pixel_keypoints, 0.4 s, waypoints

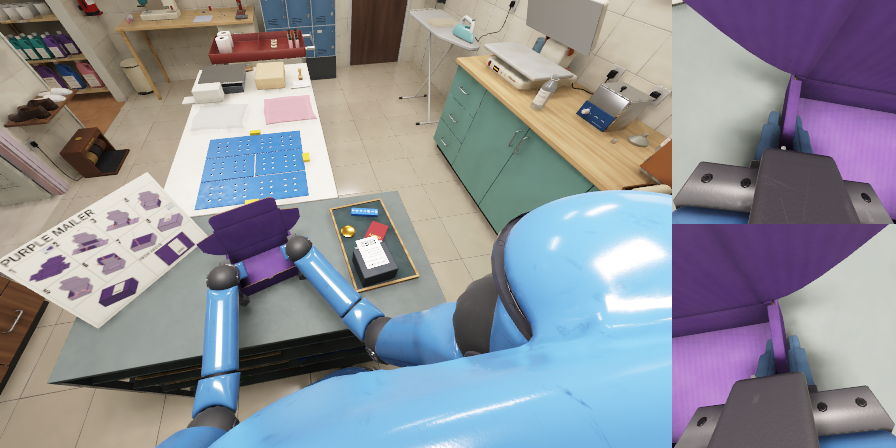R -152 85 917, -22 7 97, 90 -38 23, 14. L -351 165 862, -27 10 96, 90 -33 28, 14. Base. Camera 819, -1 -60 -80

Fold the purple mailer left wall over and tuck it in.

R460534500455535502461531499 L394574501402567499395572502 B501499500
